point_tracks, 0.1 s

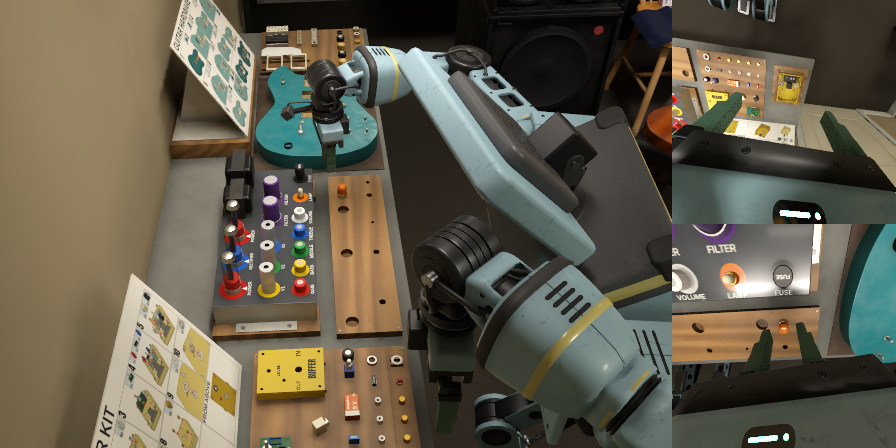R -17 -142 1614, 2 74 68, -22 -66 72, 34. L 127 189 861, 2 74 67, -5 67 -74, 110. Base. Camera 1081, -2 -74 -67
0: (326.1, 115.8, 1.533)
1: (330.2, 167.4, 1.595)
2: (325.2, 153.2, 1.634)
10: (449.0, 314.8, 0.780)
11: (444.1, 427.3, 0.813)
12: (437.2, 337.2, 0.909)
base: (0.000, 0.000, 0.000)

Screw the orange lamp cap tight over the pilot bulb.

0: (330.4, 118.6, 1.539)
1: (339.0, 168.6, 1.604)
2: (324.9, 157.3, 1.636)
10: (449.0, 314.7, 0.780)
11: (444.0, 427.2, 0.813)
12: (437.1, 337.2, 0.909)
